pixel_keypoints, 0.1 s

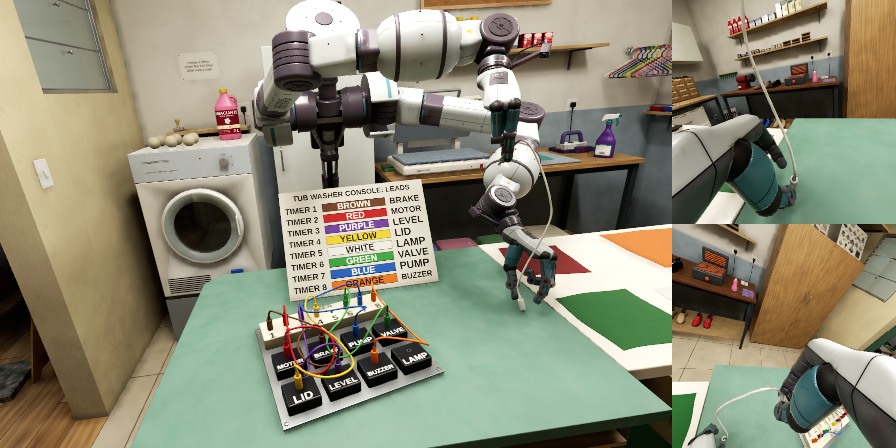R 353 -150 758, 16 94 31, -40 35 -85, 0, tips 22 43 153, 24 69 155, 9 56 79. L 457 167 872, -13 99 -6, -61 -3 79, 16, tips 21 -32 153, 23 -83 154, 9 -54 93. Base. Camera 536, -7 -93 -35

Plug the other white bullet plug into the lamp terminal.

R667300500t503519494i503482493m500499501 L693530499679602502698607495t500501500i500500500m500500500 B500500500
